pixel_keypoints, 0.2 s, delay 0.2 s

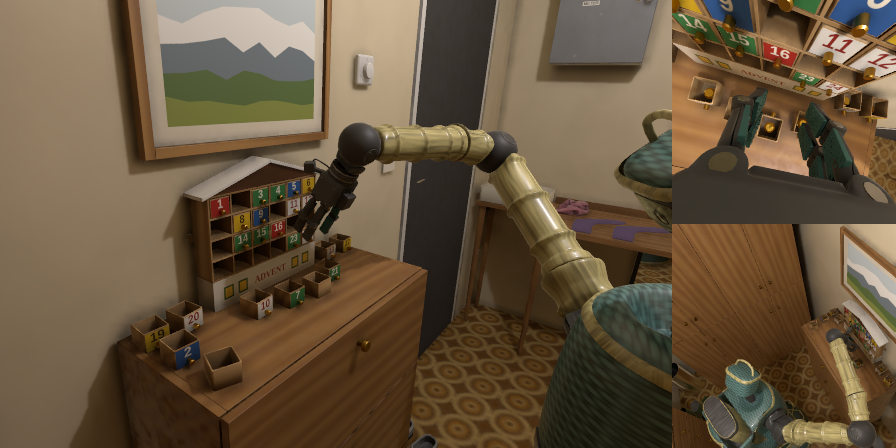R -53 4 948, -44 71 55, 59 -24 77, 53. Camera 468, 3 -95 -32

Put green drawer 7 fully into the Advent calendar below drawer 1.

R500497437464563437488547446
